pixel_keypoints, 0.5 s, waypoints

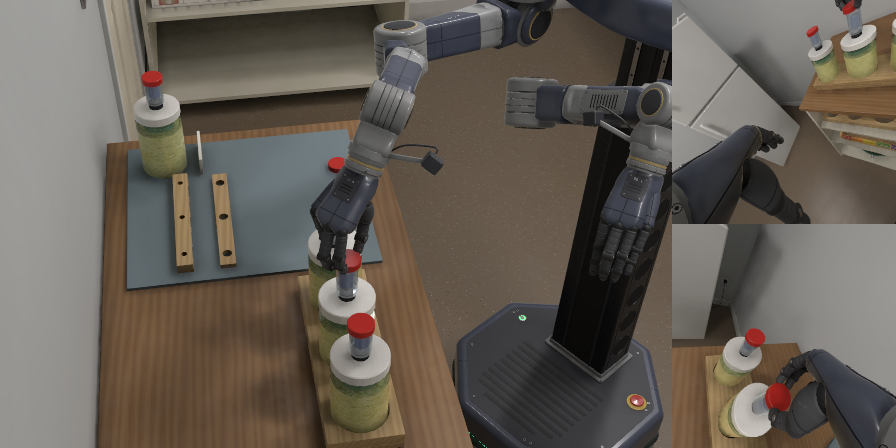R 18 50 1489, 0 75 66, -60 53 -60, 33, tips 15 21 124, 24 69 125, 6 70 125, -10 43 56, -22 42 51. L 437 37 1552, 1 74 68, 49 -59 64, 96, tips 15 12 123, 21 -106 124, 4 -106 125, -13 -107 122, -28 -104 102. Base. Camera 2158, 0 -74 -67

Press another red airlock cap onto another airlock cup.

R511468507517546504502567510t502520495i499489498m500491497r500500500l501499501 L785448500781501500759566500 B500500500
